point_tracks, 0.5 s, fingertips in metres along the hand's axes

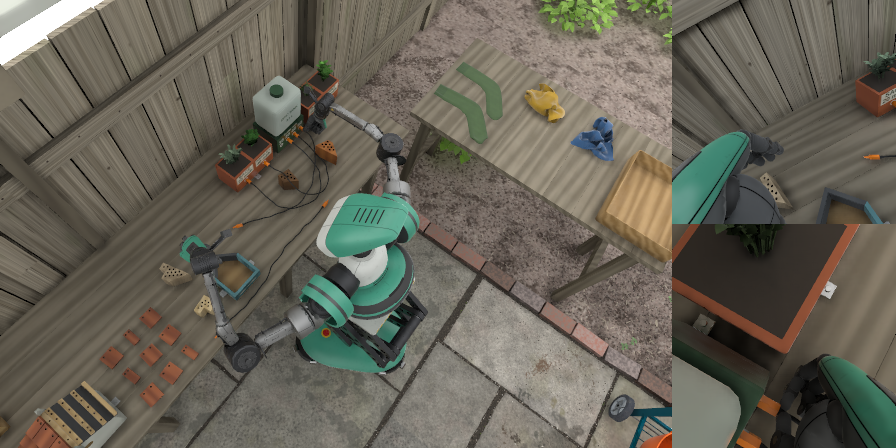R -140 -413 1994, -64 64 42, 35 -24 90, 0, tips 17 38 106, 19 55 110, 6 44 69, -10 41 62, -22 40 56. L -423 85 1437, 7 25 97, 78 59 -21, 96, tips 15 12 123, 21 -106 124, 4 -106 125, -13 -107 122, -28 -104 102. Base. Camera 1678, 8 -42 -91
0: (320.6, 111.7, 1.943)
1: (303.0, 131.6, 1.985)
2: (304.9, 131.4, 2.003)
3 thumb: (0.017, 0.038, 0.106)
4 index: (0.019, 0.055, 0.110)
5 middle: (0.006, 0.044, 0.069)
6 ring: (-0.010, 0.041, 0.062)
7 little: (-0.022, 0.040, 0.056)
10: (190.8, 241.4, 1.321)
11: (218.0, 260.0, 1.425)
12: (192.4, 238.6, 1.449)
13 thumb: (0.015, 0.012, 0.123)
14 index: (0.021, -0.106, 0.124)
15 middle: (0.004, -0.106, 0.125)
16 ring: (-0.013, -0.107, 0.122)
17 little: (-0.028, -0.104, 0.102)
base: (0.000, 0.000, 0.000)

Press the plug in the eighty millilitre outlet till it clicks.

0: (319.0, 111.2, 1.940)
1: (301.2, 131.0, 1.981)
2: (303.1, 130.7, 2.000)
3 thumb: (0.018, 0.042, 0.104)
4 index: (0.020, 0.049, 0.106)
5 middle: (0.006, 0.044, 0.068)
6 ring: (-0.010, 0.042, 0.060)
7 little: (-0.021, 0.040, 0.054)
10: (190.0, 241.2, 1.323)
11: (217.2, 259.8, 1.426)
12: (191.7, 238.5, 1.451)
base: (0.000, 0.000, 0.001)
